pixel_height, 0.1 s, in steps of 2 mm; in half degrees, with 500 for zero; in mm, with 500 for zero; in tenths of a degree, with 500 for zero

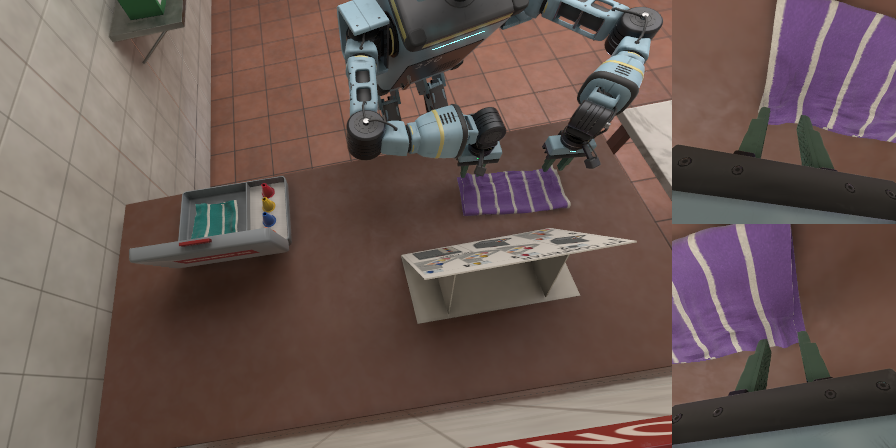R 301 965 613, 1 100 -1, -100 1 -4, 33. L 541 966 617, 0 100 0, -100 0 -2, 33. Base. Camera 1816, -10 90 43, 99 11 0

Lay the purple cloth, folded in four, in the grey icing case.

R473167436491500500500 L555167435500500500500 B500500500
